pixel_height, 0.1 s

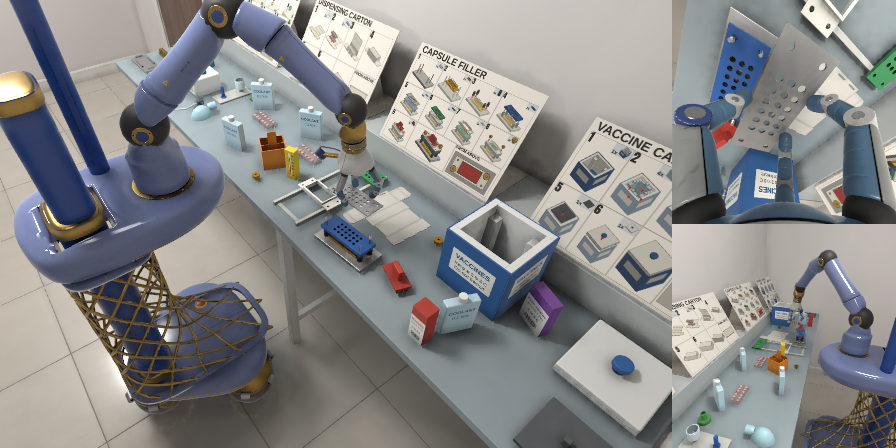R 58 763 914, 10 99 7, 73 -12 67, 63, tips 0 -47 147, 30 19 147, -30 20 147. Base. Camera 906, 0 69 72, 100 0 0

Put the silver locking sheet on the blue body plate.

R360197125500500500485t500513498i496491498m504492498 B500500500
